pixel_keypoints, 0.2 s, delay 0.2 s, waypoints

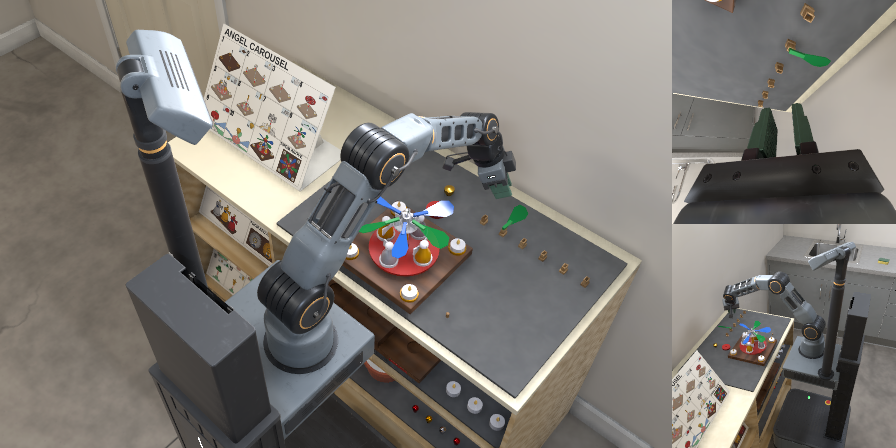R 384 -83 1678, 43 64 64, 14 -74 66, 22. Base. Camera 1421, -2 -65 -76

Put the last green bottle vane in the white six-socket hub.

R659414516675466524668448523 B500500501
